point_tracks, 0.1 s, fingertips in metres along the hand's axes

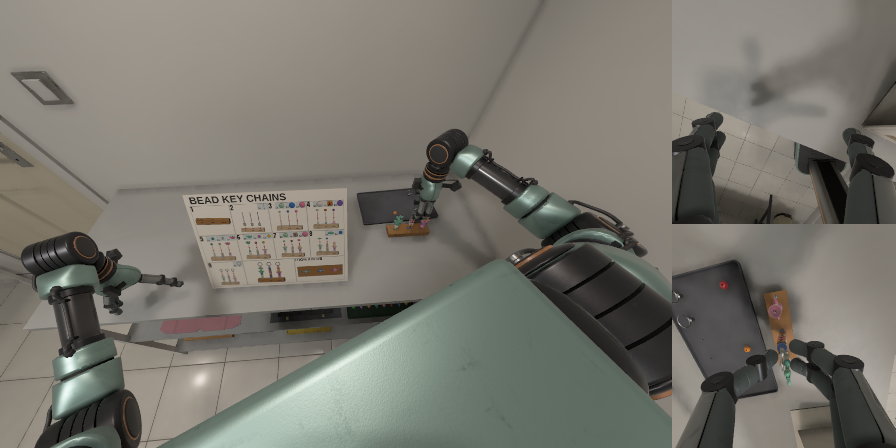R 262 -42 719, 0 59 81, -5 81 -58, 12, tips 0 -15 145, 12 14 146, -12 14 146. L -512 194 611, 0 58 81, 90 -36 26, 126, tips 0 75 145, 12 -74 147, -12 -74 147. Base. Camera 1486, 0 -58 -81
0: (429.3, 182.5, 0.622)
1: (415.7, 206.0, 0.728)
2: (417.3, 213.7, 0.710)
3 thumb: (0.000, -0.015, 0.145)
4 index: (0.012, 0.014, 0.146)
5 middle: (-0.012, 0.014, 0.146)
10: (111.5, 276.9, 0.513)
11: (176.1, 282.6, 0.630)
12: (116.3, 306.1, 0.592)
13 thumb: (0.000, 0.075, 0.145)
14 index: (0.012, -0.074, 0.147)
15 middle: (-0.012, -0.074, 0.147)
base: (0.000, 0.000, 0.000)

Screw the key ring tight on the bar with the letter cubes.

0: (429.3, 182.4, 0.622)
1: (415.9, 206.8, 0.726)
2: (417.1, 212.8, 0.712)
3 thumb: (0.000, -0.011, 0.145)
4 index: (0.012, 0.010, 0.146)
5 middle: (-0.012, 0.010, 0.146)
10: (111.6, 276.8, 0.514)
11: (176.1, 282.6, 0.630)
12: (116.4, 306.1, 0.592)
